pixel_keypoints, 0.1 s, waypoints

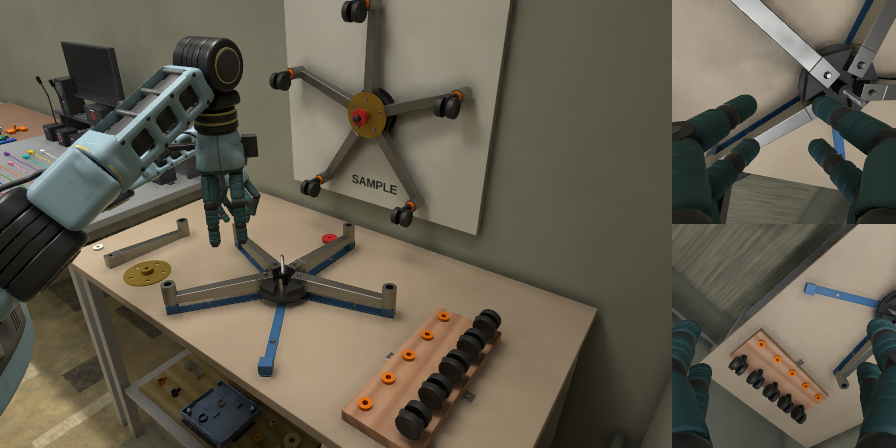R -163 -13 711, 1 89 46, -20 -45 87, 112, tips 19 -66 131, 19 66 131, -19 66 131, -19 -66 131. L -240 -25 1162, 14 89 44, 95 1 -32, 37, tips 18 27 131, 19 -27 131, -19 -27 131, -19 27 131. Base. Camera 715, -1 -89 -46

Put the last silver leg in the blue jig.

R382372498392517499392460499 L371424530394489528373489529t500501500i500500500m500500500r500500500 B500500500
